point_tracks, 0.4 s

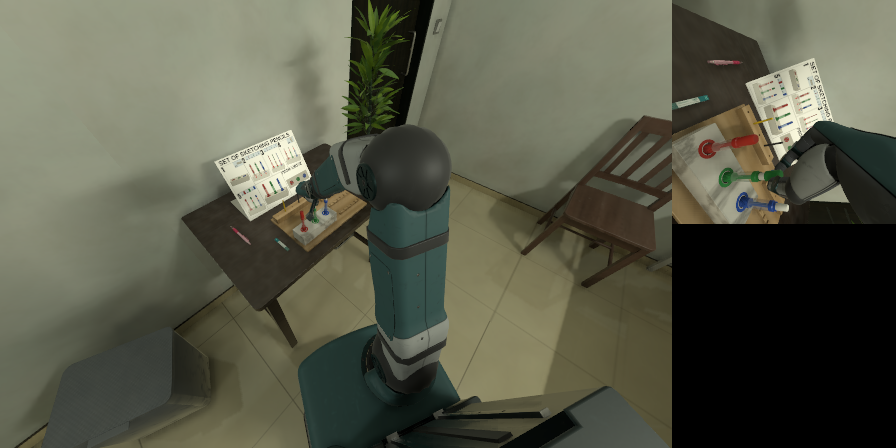R -83 -83 820, 23 32 92, -77 -51 37, 2, tips 16 35 124, 17 57 126, 7 45 63. Base. Camera 728, 0 -66 -75
0: (300.1, 184.6, 0.709)
1: (314.5, 201.7, 0.816)
2: (310.1, 198.9, 0.824)
3: (0.016, 0.035, 0.124)
4: (0.017, 0.057, 0.126)
5: (0.007, 0.045, 0.063)
base: (0.000, 0.000, 0.000)

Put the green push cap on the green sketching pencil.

0: (300.5, 187.6, 0.718)
1: (314.5, 204.1, 0.825)
2: (310.5, 201.5, 0.833)
3: (0.019, 0.056, 0.116)
4: (0.020, 0.036, 0.117)
5: (0.007, 0.045, 0.064)
